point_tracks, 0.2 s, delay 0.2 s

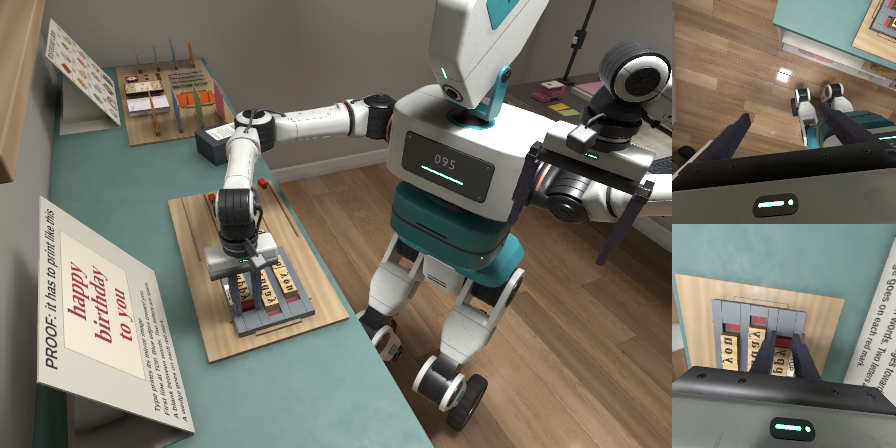R -184 170 943, -4 77 63, -92 22 -33, 29. L 345 16 708, -5 77 63, -76 -43 48, 128. Base. Camera 779, 5 -77 -63
0: (241.6, 263.1, 0.867)
1: (258.1, 301.2, 0.951)
2: (235.1, 307.8, 0.935)
10: (586.5, 168.1, 0.632)
11: (511.1, 213.3, 0.743)
12: (605.7, 255.6, 0.672)
base: (0.000, 0.000, 0.000)

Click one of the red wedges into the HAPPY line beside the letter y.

0: (241.6, 262.8, 0.866)
1: (261.5, 299.9, 0.953)
2: (231.4, 308.5, 0.932)
10: (586.8, 168.0, 0.632)
11: (511.3, 213.2, 0.743)
12: (605.9, 255.5, 0.673)
